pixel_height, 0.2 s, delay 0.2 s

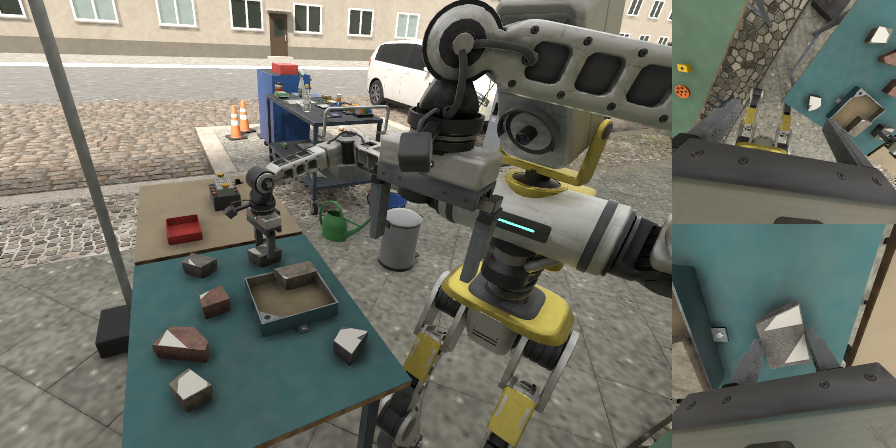R -176 539 821, 0 100 0, -64 0 77, 55. L 107 209 335, 0 100 0, -73 0 68, 110. Base. Camera 582, 2 48 88, 100 -5 0

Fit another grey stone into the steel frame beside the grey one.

R264246051500489500490 B500500500
